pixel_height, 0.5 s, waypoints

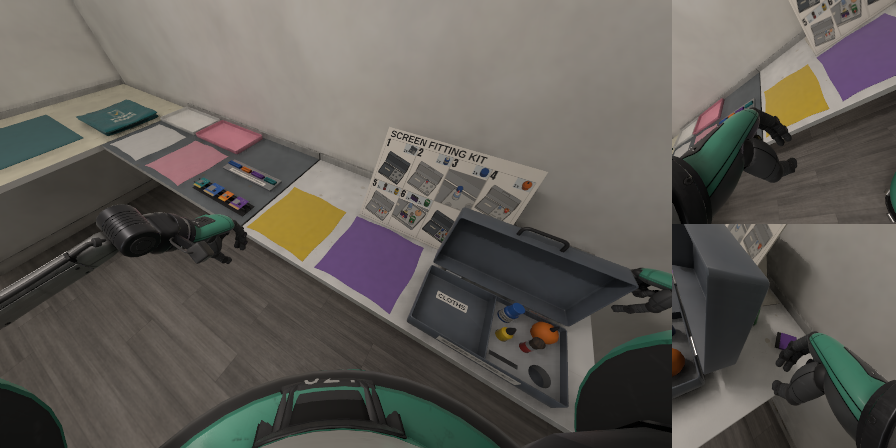R 648 516 201, -26 97 -2, -9 0 100, 21, tips 15 29 124, 24 64 125, 7 65 126, -10 41 66, -22 39 60. L -244 451 291, 1 100 -1, -38 0 -92, 27, tips 16 -26 125, 24 -67 125, 7 -68 126, -10 -41 66, -21 -40 59. Base. Camera 604, 0 77 64, 100 0 0

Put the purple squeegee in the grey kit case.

R611299088t500500500i500499500r500500500l500500500 L232251152500500500501t500500500i500500500m500500500r500500500l500500500 B489483524
